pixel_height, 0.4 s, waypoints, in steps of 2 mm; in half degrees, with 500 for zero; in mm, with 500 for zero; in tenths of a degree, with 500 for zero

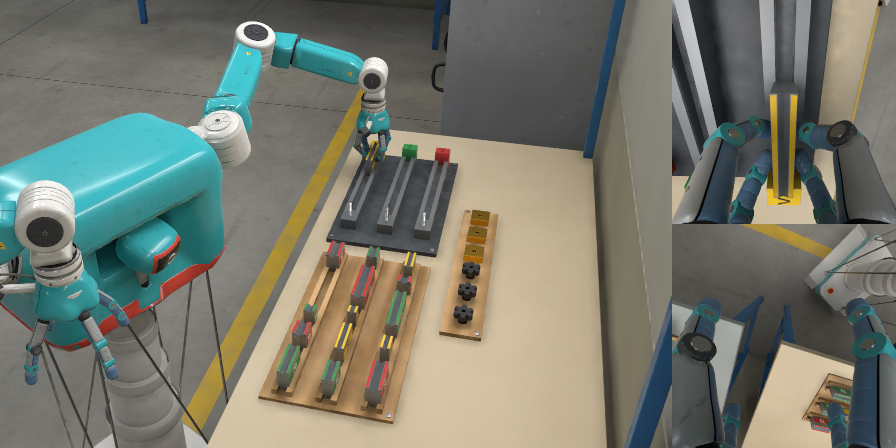R -354 726 769, 0 100 0, 64 1 77, 126, tips 0 -73 123, 72 0 123, 0 72 123, -72 0 123. L 90 948 1705, 2 100 0, -86 1 -52, 25, tips 0 19 123, 19 0 124, 0 -20 123, -19 0 123. Base. Camera 1871, 0 56 83, 100 0 0

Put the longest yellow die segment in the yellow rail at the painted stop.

L372150465500500500524t500516500i515500499m500485499r485500499 B500500500
